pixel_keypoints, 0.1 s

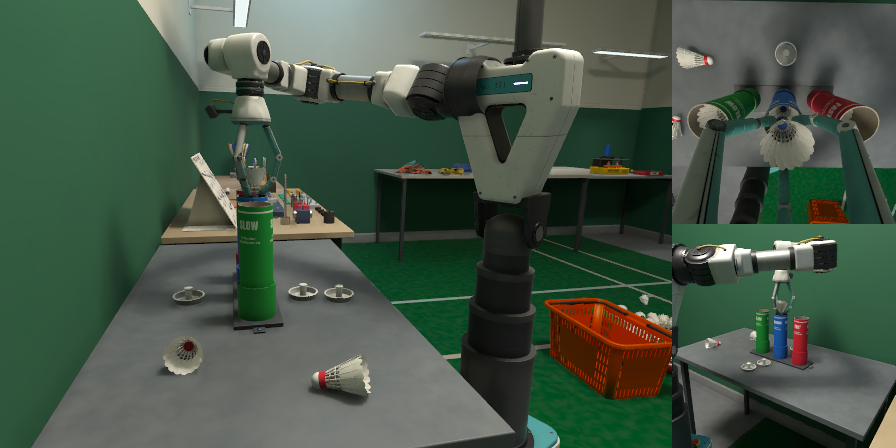R -189 -75 968, -2 98 20, 27 -19 94, 28, tips 0 -21 198, 17 10 198, -19 11 199. Base. Camera 374, 2 -98 -20

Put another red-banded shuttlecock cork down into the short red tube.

R415366500408450488422446511t500485501i513508501m488507501 B500500500
